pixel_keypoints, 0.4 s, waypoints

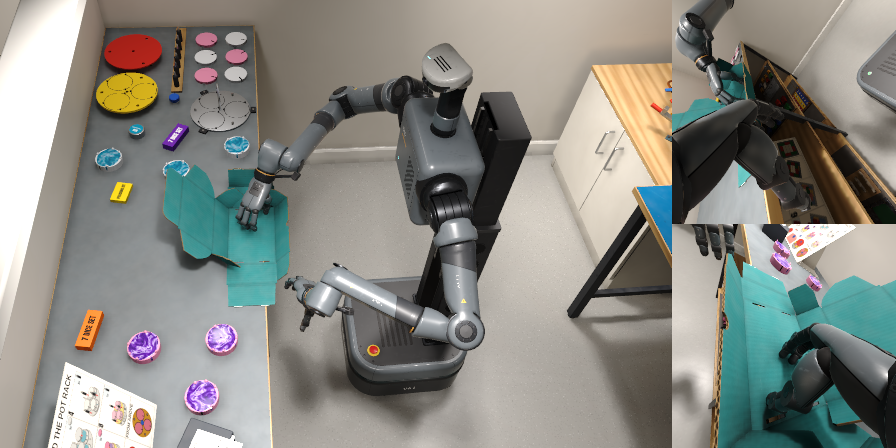R -240 -15 1953, -6 62 78, -52 65 -55, 57, tips 16 8 123, 27 81 124, 6 82 124, -16 84 121. L -100 235 1771, -36 63 69, 13 77 -63, 96, tips 17 19 119, 30 -112 120, 6 -113 121, -19 -113 118. Base. Camera 2408, 5 -62 -79

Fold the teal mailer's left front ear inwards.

R421458508428485506416505509t500503500i500501500m500501500r500500500 L476572526463632525460581524t500499500i500500500m500501501r500500500 B500500500
